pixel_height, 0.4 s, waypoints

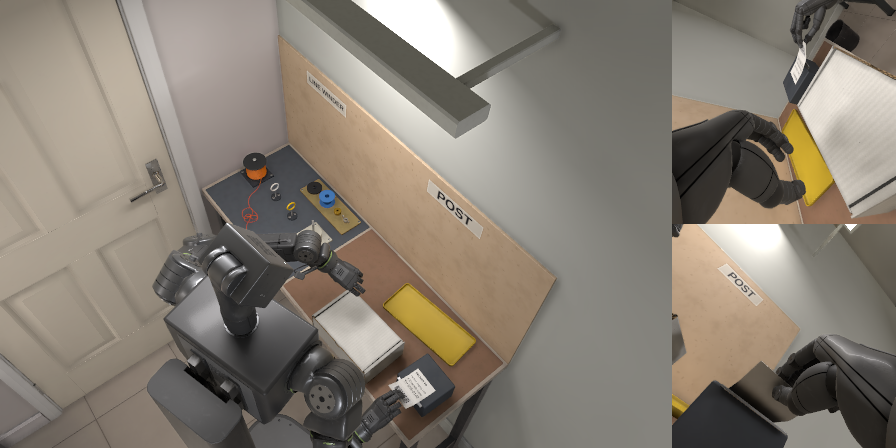R 151 1545 566, 78 31 54, 26 -95 18, 0, tips 13 39 102, 19 46 105, 5 46 105, -8 33 51, -18 33 47. L 35 1466 856, 35 90 26, -71 8 70, 30, tips 13 -18 104, 20 -60 105, 5 -60 105, -8 -34 56, -18 -33 50. Base. Camera 1644, -1 81 59, 100 1 0

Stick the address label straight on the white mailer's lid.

R392385167501497499500t503517492i498488495m499490494r500500498l500500498 L353285177500500500501t500501501i500500500m500500500r500499499l500501500 B500500500
